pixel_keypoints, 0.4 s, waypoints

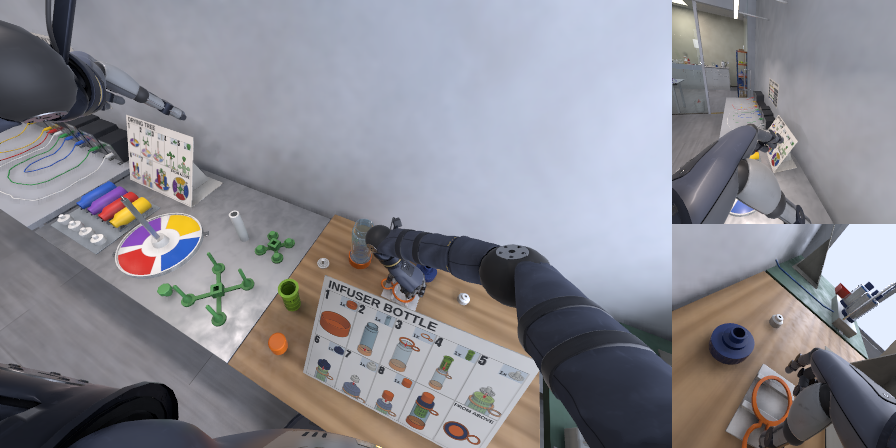R 212 193 772, 0 66 75, 89 35 -31, 59, tips 15 -3 125, 15 97 125, 6 44 74, -10 40 66, -22 39 60. L -302 -203 408, 23 -9 97, 86 49 -16, 96, tips 15 12 123, 21 -106 124, 4 -106 125, -13 -107 122, -28 -104 102. Base. Camera 751, 0 -66 -75

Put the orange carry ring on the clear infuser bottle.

R574566520554588517578605518t500500500i500500500m500500500r500500500l500500500 L217251500341334500289291500 B500500500
